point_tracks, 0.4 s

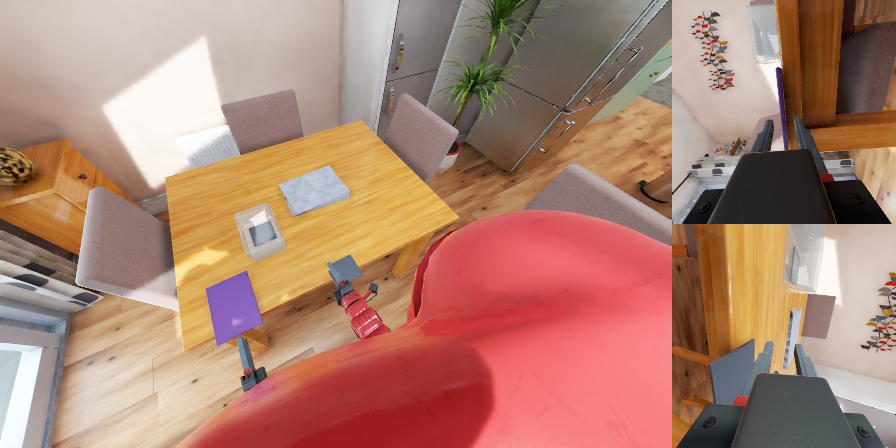R -19 162 802, -45 -52 72, -15 -76 -63, 30. L -309 391 741, -47 -73 50, 0 56 83, 30. Camera 834, 0 -57 -82
0: (346.3, 293.2, 0.715)
1: (330.9, 272.6, 0.818)
2: (328.7, 263.8, 0.786)
10: (251.7, 380.4, 0.681)
11: (243.9, 342.1, 0.761)
12: (238.8, 340.2, 0.720)

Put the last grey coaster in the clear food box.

0: (369.4, 311.2, 0.755)
1: (351.0, 284.5, 0.842)
2: (351.2, 278.9, 0.803)
10: (251.6, 380.5, 0.681)
11: (243.9, 342.2, 0.761)
12: (238.7, 340.3, 0.720)
